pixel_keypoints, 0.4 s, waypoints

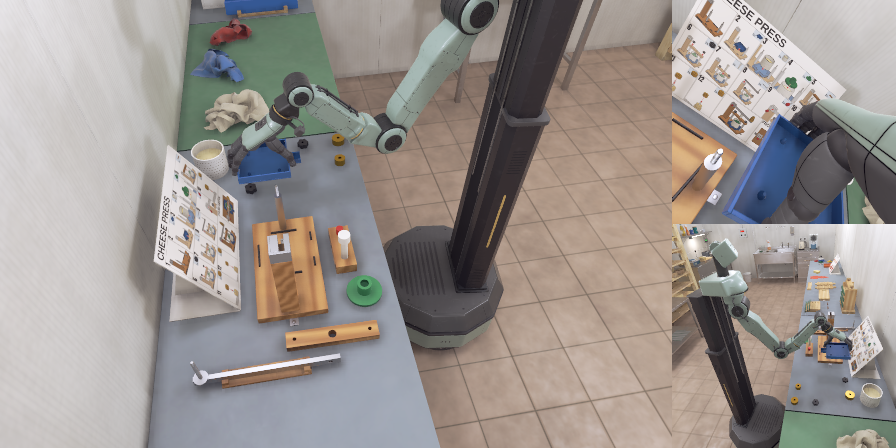R -210 -164 1361, 2 65 76, -99 14 -9, 115, tips 20 -28 140, 28 138 141, 5 137 143, -16 137 139. Base. Camera 1969, -3 -66 -75

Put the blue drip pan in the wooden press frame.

R419380426450428431400437430t496507502i499487505m501491502r500494502
